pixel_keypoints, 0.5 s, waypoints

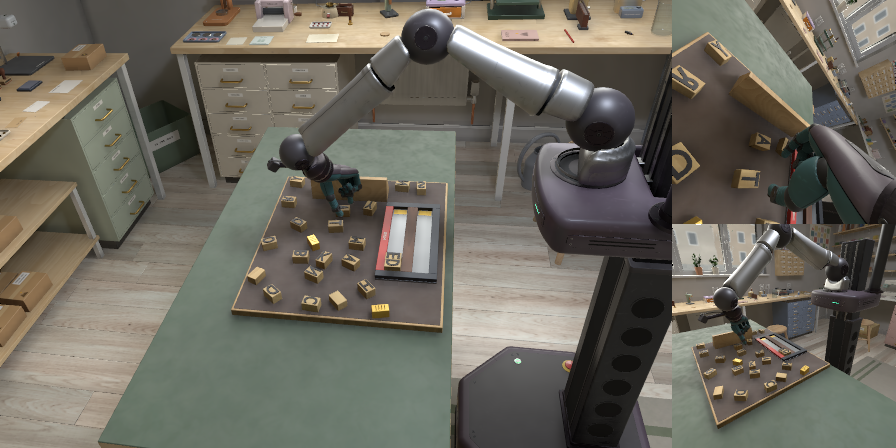R 22 -45 1380, 32 82 47, 44 -57 69, 27, tips 15 18 125, 15 76 125, 7 43 74, -10 40 65, -22 39 59. Base. Camera 901, -7 -78 -62

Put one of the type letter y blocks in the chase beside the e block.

R474358536482426548475415544t500500500i500500500m500500500r500500500l500500499 B500500500
